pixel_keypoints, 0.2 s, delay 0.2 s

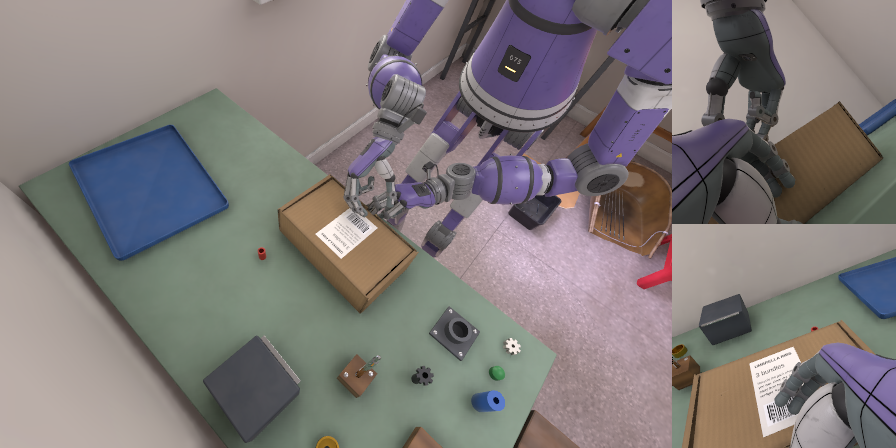R 85 -39 697, 26 91 31, -96 28 -2, 45, tips 15 18 124, 24 76 125, 5 79 126, -10 40 66. L 94 -21 793, -73 58 35, 53 17 83, 32, tips 15 -23 125, 23 -70 126, 6 -70 126, -10 -40 66. Base. Camera 686, 11 -52 -85

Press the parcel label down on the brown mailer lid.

R508336492537419493498431486t500489500i500510500m501509499r500500500 L606437471569490493554477455t500517500i500484500m501482500r500500500 B500500500
